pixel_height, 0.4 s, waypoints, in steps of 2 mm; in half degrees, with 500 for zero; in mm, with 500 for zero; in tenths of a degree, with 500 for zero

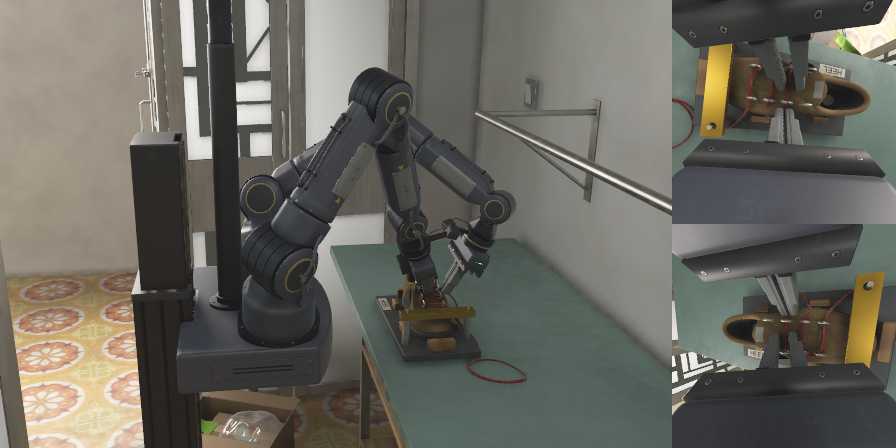R 205 636 1580, 25 84 48, 25 42 -87, 13. L 256 646 1589, -44 89 10, -18 -20 96, 3. Base. Camera 1535, 0 30 95, 100 0 0

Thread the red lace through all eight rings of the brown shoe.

R423279457 L444286445500500500498
